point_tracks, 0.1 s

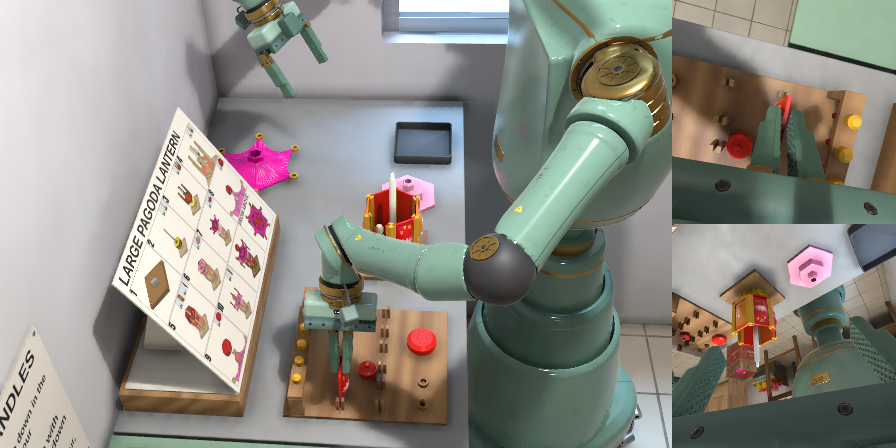R -58 -280 1613, 51 76 40, 48 -64 60, 110. L 7 224 1387, -1 92 39, -100 -4 9, 8. Base. Camera 1220, -5 -71 -70
0: (269.0, 17.6, 1.564)
1: (285.9, 91.8, 1.574)
2: (321.0, 54.3, 1.651)
10: (340.2, 296.1, 1.341)
11: (331.0, 362.2, 1.388)
12: (348.2, 363.1, 1.386)
base: (0.000, 0.000, 0.000)

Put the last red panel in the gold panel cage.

0: (269.0, 17.5, 1.564)
1: (285.9, 91.8, 1.574)
2: (321.0, 54.2, 1.652)
10: (340.4, 296.3, 1.341)
11: (333.6, 362.5, 1.388)
12: (346.0, 363.2, 1.386)
